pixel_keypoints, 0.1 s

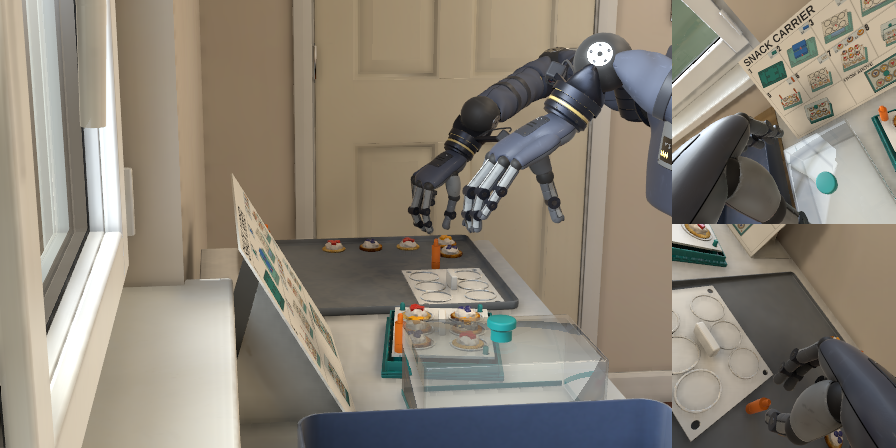R 188 0 2097, -1 96 26, -86 13 -50, 28, tips 15 25 125, 24 68 125, 7 69 125, -10 40 66, -21 39 59. L 227 -9 1427, 0 97 26, 97 -6 21, 96, tips 15 12 123, 21 -106 124, 4 -106 125, -13 -107 122, -28 -104 102. Base. Camera 1411, 0 -97 -26

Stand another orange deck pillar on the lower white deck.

R601407501610497502587503500t500500500i500500500m500500500r500500499l499500500 L679349500 B500500500
